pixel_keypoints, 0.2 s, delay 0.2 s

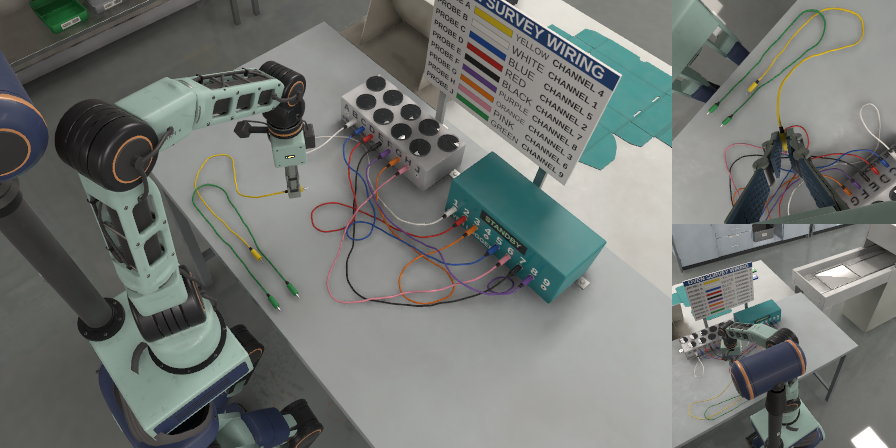R -88 -78 1218, 2 55 84, -16 -82 54, 10. Base. Camera 1134, -2 -55 -84

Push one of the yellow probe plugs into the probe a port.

R454370528460431528458421523 B500500500
